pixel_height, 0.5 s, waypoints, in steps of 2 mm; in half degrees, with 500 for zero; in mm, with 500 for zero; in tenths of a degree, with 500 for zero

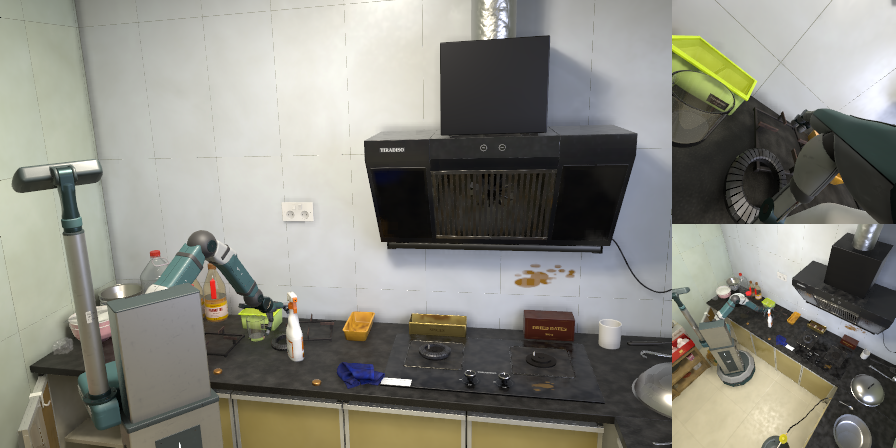R -284 945 2202, 12 97 19, 52 -22 82, 96, tips 15 -30 112, 21 124 112, 4 124 113. Base. Camera 1041, -1 23 97, 100 5 0

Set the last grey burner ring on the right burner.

R281331029495502503500t500500500i500500500m500500500 B500500500
